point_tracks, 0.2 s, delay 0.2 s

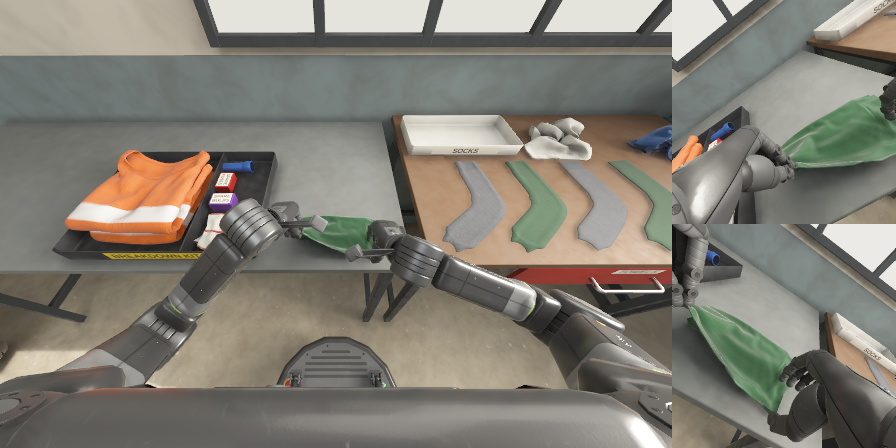R 97 64 593, -11 49 87, 0 -87 49, 44, tips 15 17 124, 21 76 125, 4 76 125, -13 77 121, -27 78 109. L -98 24 570, 10 55 83, 0 84 -55, 0, tips 16 -44 125, 23 -55 127, 4 -44 124, -13 -47 121, -28 -49 109. Base. Head 0 52. Camera 562, 0 -58 -82
0: (385.8, 225.3, 0.489)
1: (372.8, 258.6, 0.577)
2: (370.8, 236.2, 0.608)
3: (0.015, 0.017, 0.124)
4: (0.021, 0.076, 0.125)
5: (0.004, 0.076, 0.125)
6: (-0.013, 0.077, 0.121)
7: (-0.027, 0.078, 0.109)
10: (282.5, 203.5, 0.470)
11: (296.0, 236.0, 0.565)
12: (296.7, 229.3, 0.576)
13: (0.016, -0.044, 0.125)
14: (0.023, -0.055, 0.127)
15: (0.004, -0.044, 0.124)
16: (-0.013, -0.047, 0.121)
17: (-0.028, -0.049, 0.109)
base: (0.000, 0.000, 0.000)
head: (0.002, 0.908)

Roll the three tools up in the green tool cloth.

0: (388.9, 224.6, 0.476)
1: (374.3, 258.7, 0.564)
2: (372.3, 235.8, 0.596)
5: (0.004, 0.077, 0.125)
6: (-0.013, 0.076, 0.122)
7: (-0.027, 0.079, 0.109)
10: (282.0, 196.6, 0.465)
11: (296.1, 230.6, 0.560)
12: (296.8, 223.9, 0.571)
13: (0.022, -0.092, 0.095)
14: (0.018, -0.023, 0.111)
15: (0.006, -0.033, 0.117)
16: (-0.013, -0.047, 0.122)
